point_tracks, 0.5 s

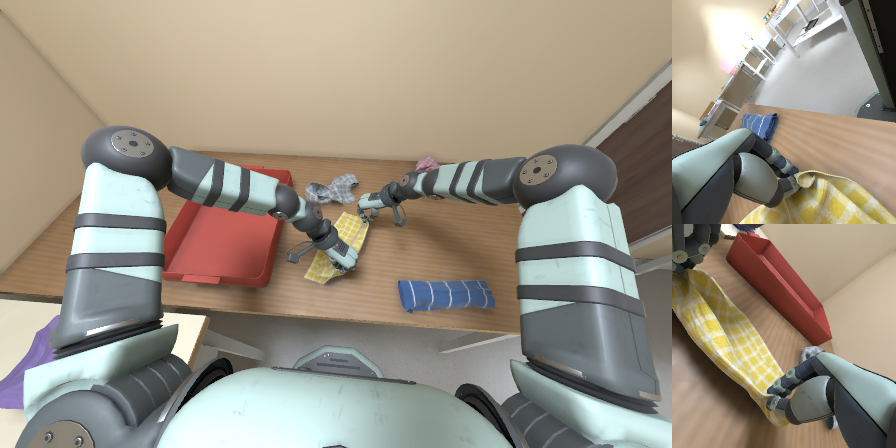R 96 -17 717, -1 57 82, -93 -32 21, 0, tips 12 31 105, 20 40 105, 7 42 105, -8 36 47. L 18 126 612, 0 56 83, -91 -34 23, 0, tips 11 -27 104, 16 -38 104, 4 -37 104, -9 -36 47. Base. Head 5 55. Camera 638, 0 -57 -82
0: (370.1, 192.1, 0.618)
1: (368.0, 218.6, 0.715)
2: (362.0, 216.6, 0.719)
3: (0.012, 0.031, 0.105)
4: (0.020, 0.040, 0.105)
5: (0.007, 0.042, 0.105)
6: (-0.008, 0.036, 0.047)
10: (342.9, 248.2, 0.513)
11: (338.3, 267.6, 0.615)
12: (345.0, 270.4, 0.610)
13: (0.011, -0.027, 0.104)
14: (0.016, -0.038, 0.104)
15: (0.004, -0.037, 0.104)
16: (-0.009, -0.036, 0.047)
base: (0.000, 0.000, 0.000)
head: (0.088, 0.961)

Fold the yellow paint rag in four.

0: (368.8, 191.0, 0.617)
1: (367.0, 217.7, 0.713)
2: (361.0, 215.8, 0.717)
3: (0.015, 0.052, 0.096)
4: (0.017, 0.032, 0.101)
5: (0.004, 0.033, 0.100)
10: (343.0, 248.2, 0.513)
11: (338.3, 267.5, 0.614)
12: (345.0, 270.3, 0.610)
13: (0.014, -0.045, 0.097)
14: (0.016, -0.029, 0.099)
15: (0.004, -0.031, 0.100)
16: (-0.009, -0.036, 0.046)
